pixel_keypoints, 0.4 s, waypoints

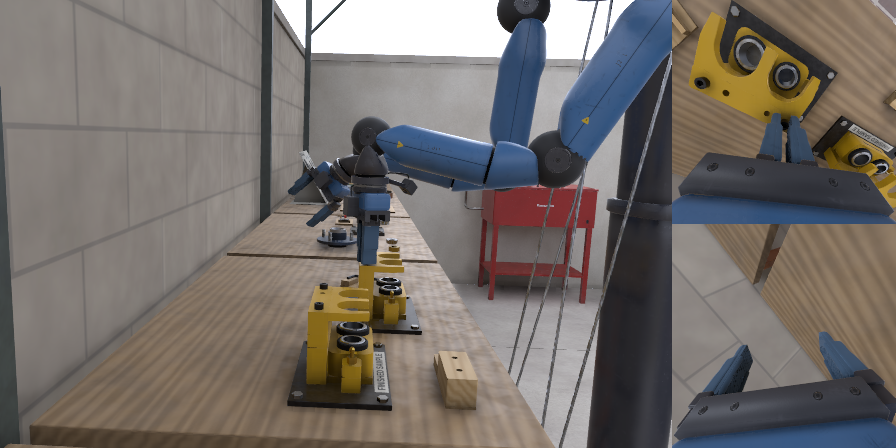R -84 -45 1485, -73 60 34, 48 79 -38, 94. L 58 62 1096, -3 99 15, 29 15 -94, 12. Base. Camera 348, 3 -99 -15

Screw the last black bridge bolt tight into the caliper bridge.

R500428500 L533453501528548507533546495 B500500500
